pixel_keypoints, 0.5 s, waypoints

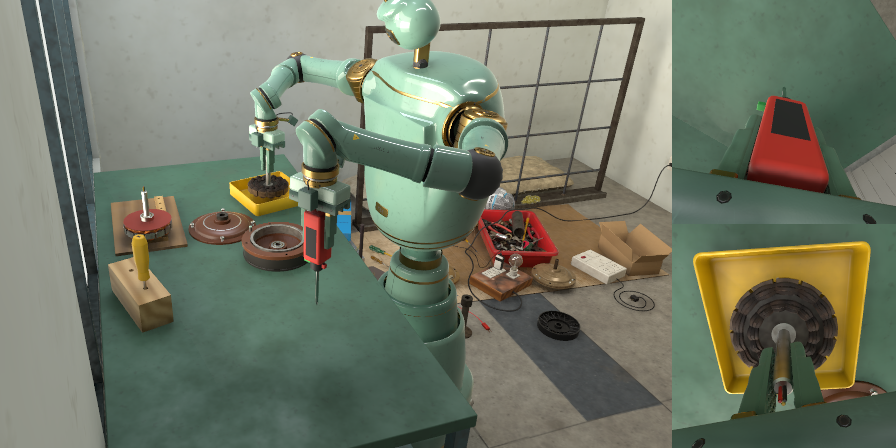R -203 -169 1865, -3 88 47, 69 36 -63, 14. L -34 26 1216, -4 88 47, 80 31 -52, 42. Base. Camera 842, 4 -88 -47

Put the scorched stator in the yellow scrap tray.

R430363503425414509439425498 L484434499492524501471512497 B500500500
